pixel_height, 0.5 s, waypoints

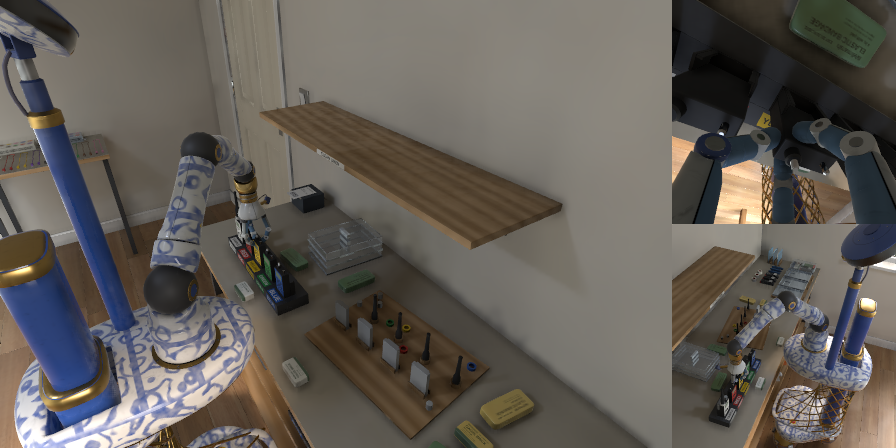R -294 788 1216, 7 99 -11, 51 -13 -85, 16, tips 0 -11 144, 16 8 145, -17 9 145. Base. Camera 915, -1 51 86, 100 2 0

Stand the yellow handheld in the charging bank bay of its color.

R256240123500500500485t500513493i466487476m533486476 B500500500
